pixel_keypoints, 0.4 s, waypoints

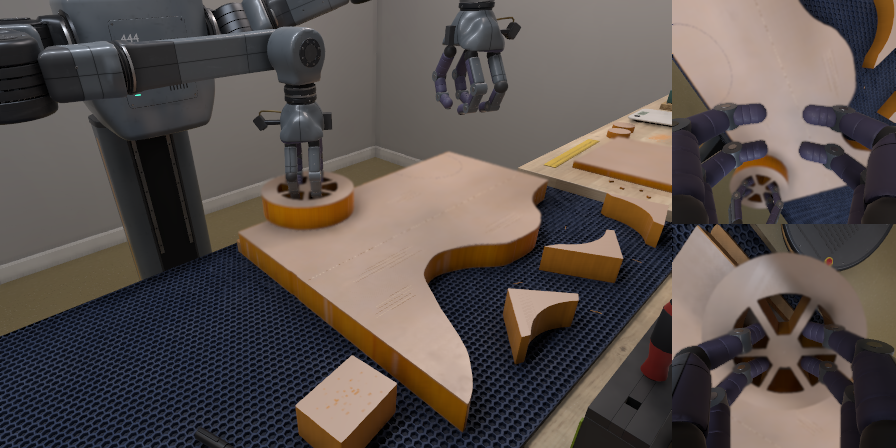R -60 -74 884, 3 88 48, 1 -48 88, 40, tips 22 -29 175, 22 30 175, -22 30 176, -22 -28 176. L 249 -216 826, 3 88 48, 27 45 -85, 35, tips 22 27 156, 22 -27 156, -22 -27 156, -22 27 156. Camera 456, -3 -88 -48

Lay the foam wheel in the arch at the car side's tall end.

R464323469467421467469404475t500497500i500503501m500503500r500496500 L634232500635337497618326503t500500500i500500500m500500500r500500500
